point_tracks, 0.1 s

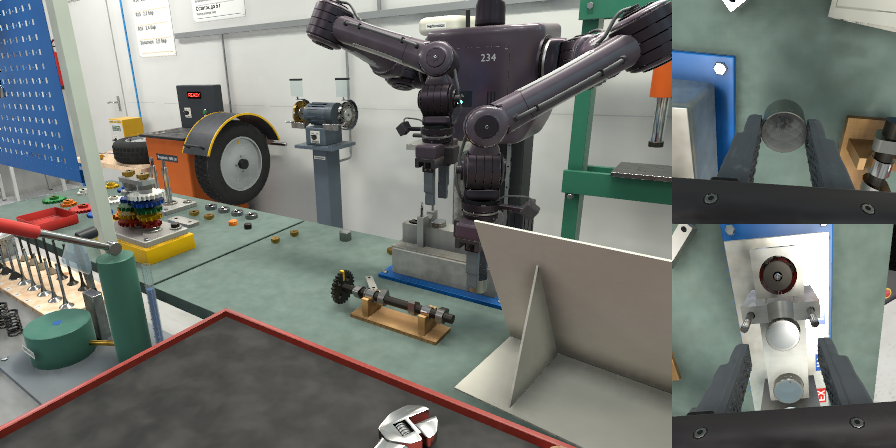R 222 -62 1094, 6 95 32, 61 -29 74, 51. L 269 101 945, 4 95 32, -61 28 -74, 33. Base. Camera 1360, -5 -95 -32
0: (436.1, 140.7, 1.056)
1: (428.1, 199.0, 1.068)
2: (442.9, 191.2, 1.120)
10: (479.2, 215.9, 0.907)
11: (470.4, 280.9, 0.925)
12: (481.4, 271.0, 0.965)
base: (0.000, 0.000, 0.000)

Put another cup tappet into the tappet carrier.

0: (429.3, 131.2, 1.064)
1: (421.3, 189.2, 1.077)
2: (436.3, 181.8, 1.129)
10: (484.9, 190.3, 0.908)
11: (479.6, 252.8, 0.939)
12: (483.8, 249.4, 0.954)
